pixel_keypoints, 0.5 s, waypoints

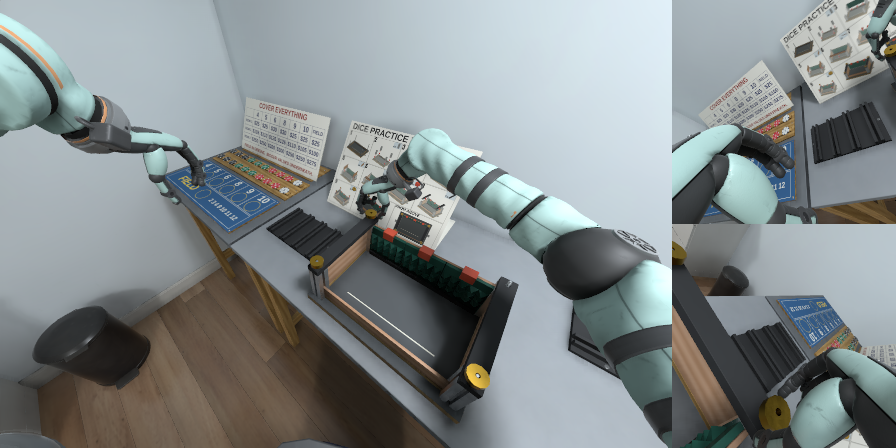R 91 -28 579, 3 75 66, -90 -28 35, 23, tips 12 15 104, 13 64 106, 5 37 57. L -249 -60 373, 4 74 67, -20 66 -72, 40, tips 13 -13 105, 20 -65 106, 6 -66 106. Base. Camera 519, -3 -74 -67

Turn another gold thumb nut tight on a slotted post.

R531420502534484506521479501t500499500i500500500m500499505 L307329500337462495363430505t500500500i500500500 B500500500
